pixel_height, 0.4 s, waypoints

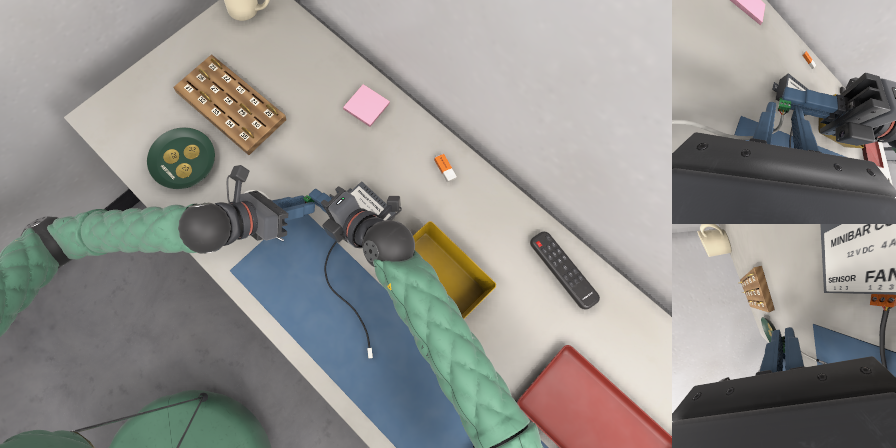R -42 931 360, -61 50 62, 35 87 -36, 6. L -70 929 345, 78 49 39, 62 -50 -61, 24. Camera 1012, -1 95 31, 100 1 0

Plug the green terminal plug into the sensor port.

R317197081500500500494 L303204083500500500476
